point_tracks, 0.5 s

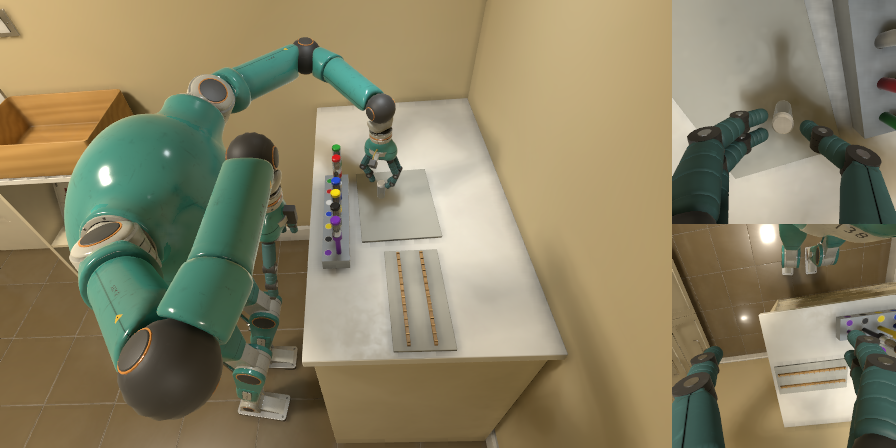R -102 61 748, 7 66 75, 10 -75 65, 126, tips 0 -75 146, 12 74 147, -12 74 147. L 130 -129 1164, 8 66 75, -92 -24 32, 33, tips 0 26 146, 12 -24 147, -12 -24 147. Base. Camera 1670, -7 -66 -75
0: (267.3, 211.6, 0.659)
1: (272.0, 289.3, 0.701)
2: (286.9, 226.0, 0.796)
3: (0.000, -0.075, 0.146)
4: (0.012, 0.074, 0.147)
5: (-0.012, 0.074, 0.147)
10: (379.8, 145.1, 1.074)
11: (371.1, 176.5, 1.172)
12: (388.5, 180.3, 1.155)
13: (0.000, 0.026, 0.146)
14: (0.012, -0.024, 0.147)
15: (-0.012, -0.024, 0.147)
base: (0.000, 0.000, 0.000)

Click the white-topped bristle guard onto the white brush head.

0: (267.3, 211.6, 0.658)
1: (272.1, 289.3, 0.700)
2: (286.9, 226.0, 0.796)
10: (379.6, 149.2, 1.084)
11: (373.1, 180.5, 1.180)
12: (386.2, 183.4, 1.168)
13: (0.000, 0.022, 0.145)
14: (0.012, -0.022, 0.147)
15: (-0.012, -0.021, 0.147)
